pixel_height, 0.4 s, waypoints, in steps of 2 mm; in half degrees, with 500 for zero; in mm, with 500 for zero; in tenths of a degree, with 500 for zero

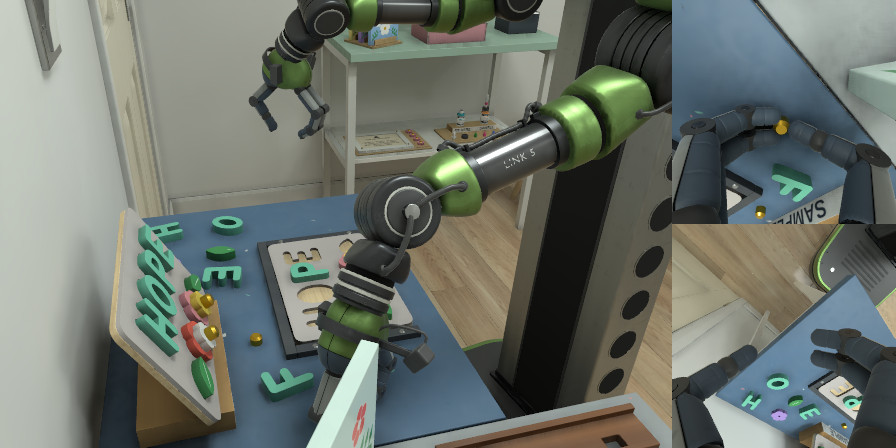R -85 387 1009, 0 100 0, 91 0 -41, 50, tips 0 -34 131, 12 33 132, -12 33 132. L 18 509 465, -1 100 0, -59 0 -81, 7, tips 0 13 128, 12 -11 131, -12 -11 130. Base. Camera 1268, 0 50 87, 100 0 0

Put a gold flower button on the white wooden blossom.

R288132440500500500501t500500499i500500500m500500500 L354385390500494500496t500498499i500502499m500501499 B500500500
